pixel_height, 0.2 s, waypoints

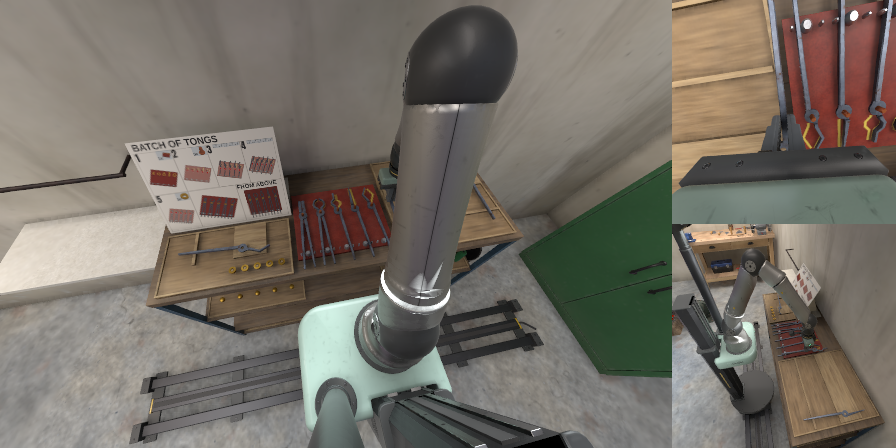R 189 599 483, 1 100 0, -99 1 -13, 9. Base. Camera 685, 0 85 53, 100 0 0

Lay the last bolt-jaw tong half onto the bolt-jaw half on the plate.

R375200086500500500491
